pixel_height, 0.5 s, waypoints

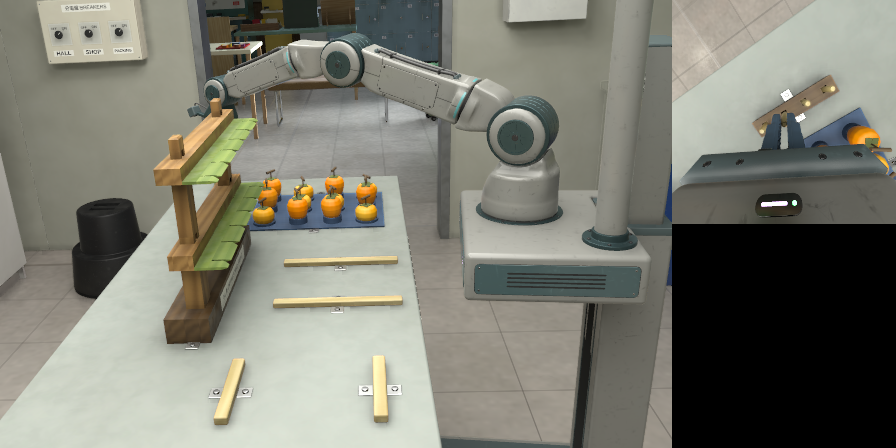R -328 476 1596, -22 97 12, 49 0 87, 9. Base. Camera 581, -2 36 93, 100 5 0

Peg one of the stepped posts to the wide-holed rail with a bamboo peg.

R222163136517504536492
